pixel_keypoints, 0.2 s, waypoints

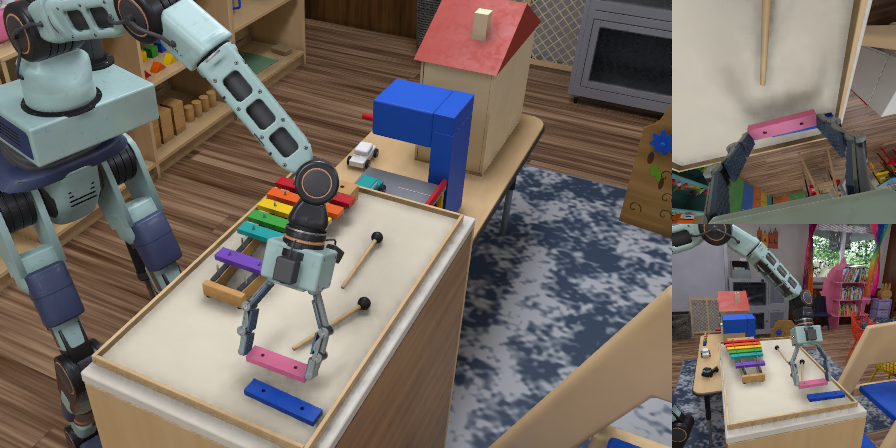R -89 206 1151, -22 97 14, 90 26 -36, 104. Camera 888, 0 -81 -58

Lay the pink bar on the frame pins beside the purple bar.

R442507509395602508458634511
